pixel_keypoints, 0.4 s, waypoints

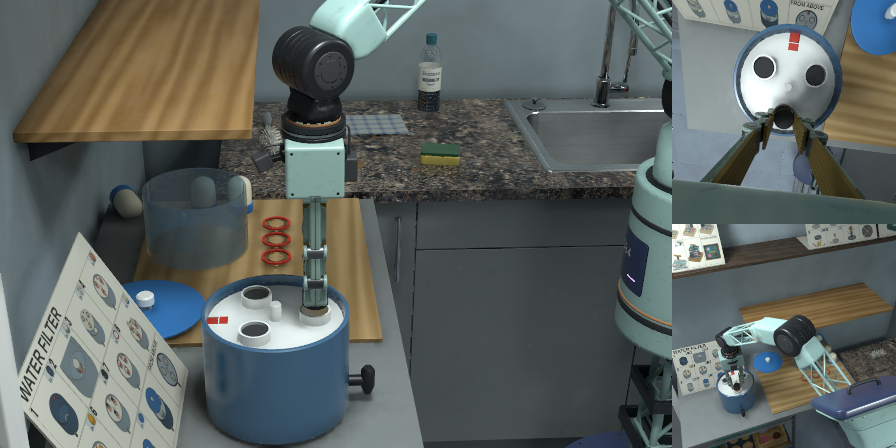R -32 87 1483, 0 89 45, -5 -45 89, 37. Camera 946, 0 -90 -45

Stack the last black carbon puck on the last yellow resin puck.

R476479500478598505477576496
